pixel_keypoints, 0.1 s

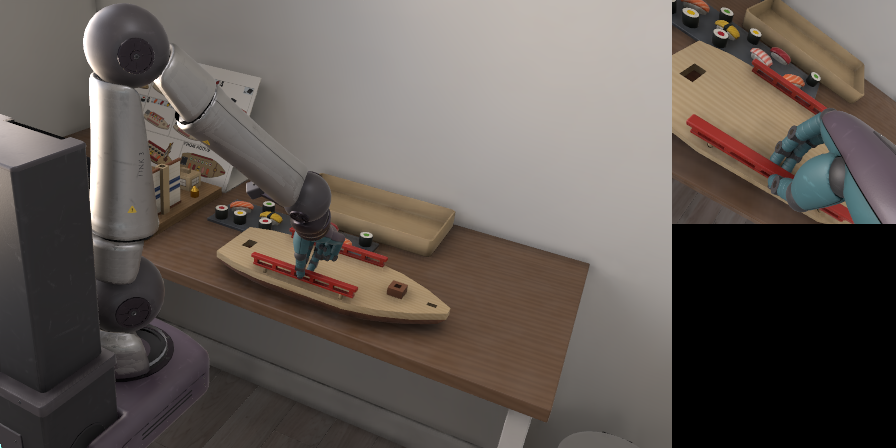R -59 83 1224, -21 84 49, 39 -39 84, 7, tips 16 36 124, 24 58 125, 7 58 125, -10 43 56, -21 39 53. Base. Camera 721, 10 -88 -46

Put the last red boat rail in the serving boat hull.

R480487503465572505469566500t501522491i498491496m499488494r500500499l501500500 B500500500
